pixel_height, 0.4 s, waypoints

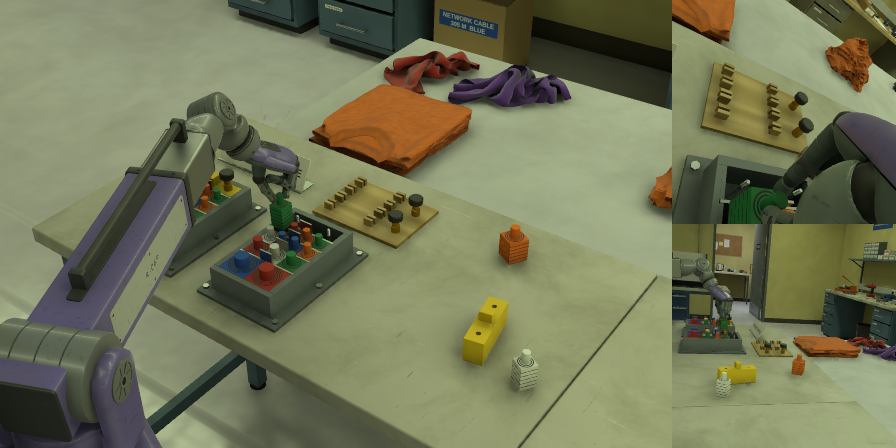R -136 980 1483, 0 100 -1, 91 0 40, 0, tips 16 39 122, 16 63 122, 7 32 70, -8 29 64, -17 31 56. Base. Camera 1115, -2 58 82, 100 3 0

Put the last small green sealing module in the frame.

R277194136500500503501t501509497i501492498m500500500r499500499l501499502 B500500500
